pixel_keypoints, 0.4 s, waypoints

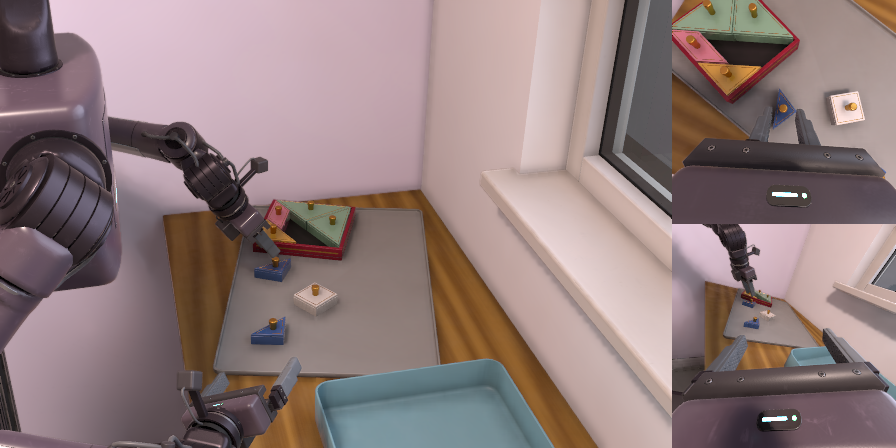R -111 211 1258, 30 -40 86, 87 -25 -42, 110. L -130 40 1708, 44 59 68, 55 42 -72, 33. Base. Camera 959, 1 -87 -49

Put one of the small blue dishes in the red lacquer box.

R385801500382736500460711500 L407493516446557515432538515 B500500500
